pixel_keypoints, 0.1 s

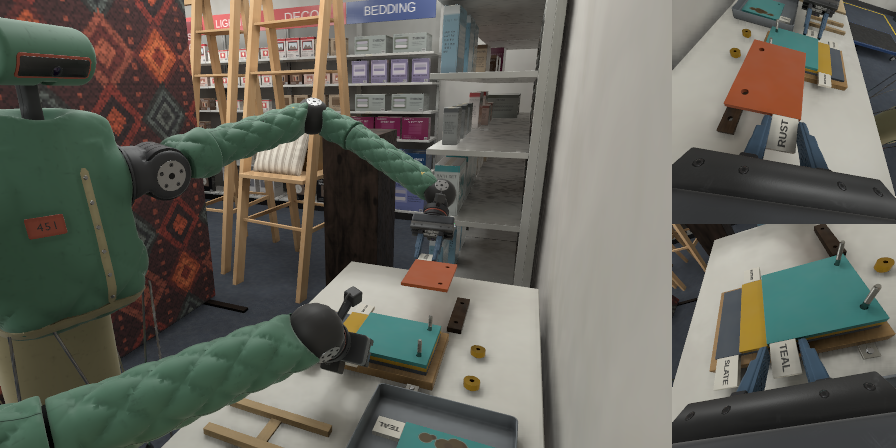R 33 249 832, 31 41 86, 92 11 -38, 41. L 235 85 1129, -30 82 -49, -92 -10 38, 35. Camera 530, -1 -95 -30

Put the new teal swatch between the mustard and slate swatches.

R496675500498685503535697497 L597491500580545498597549502
